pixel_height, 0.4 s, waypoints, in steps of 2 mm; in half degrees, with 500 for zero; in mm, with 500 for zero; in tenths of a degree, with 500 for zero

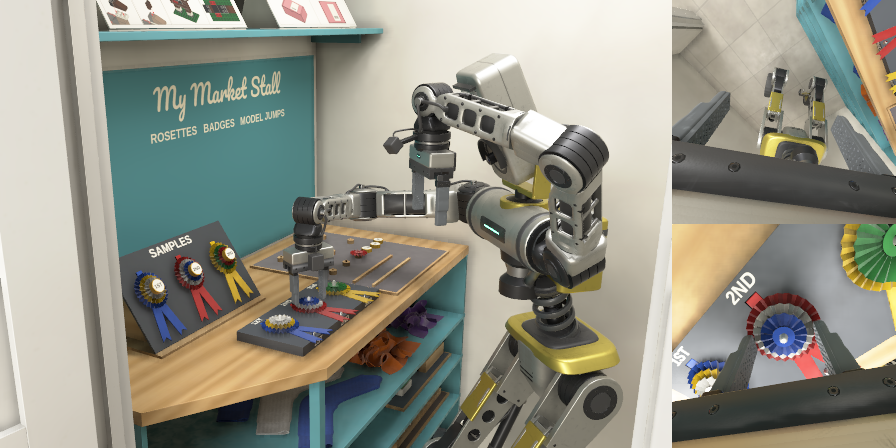R -64 620 1550, 0 100 0, 85 0 53, 62. L 177 342 1289, 0 100 0, -24 0 97, 110. Base. Camera 1533, 0 27 96, 100 0 0

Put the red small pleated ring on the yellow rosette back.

R313273477501500501499 L428210596 B499500500
